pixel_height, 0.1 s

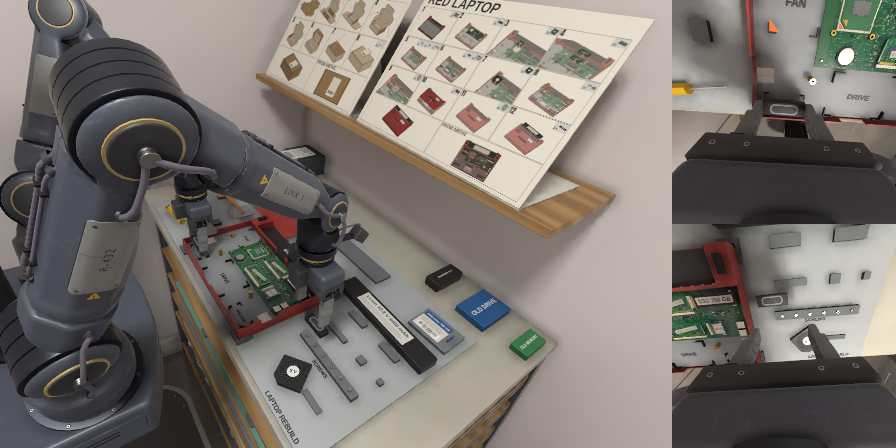R 5 517 491, 1 100 0, 59 0 -81, 68. L -283 560 727, 0 100 0, 58 0 -81, 59. Base. Camera 620, 5 55 83, 100 -10 0

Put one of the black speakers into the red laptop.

R311305103 L197241050500500500495 B500500500
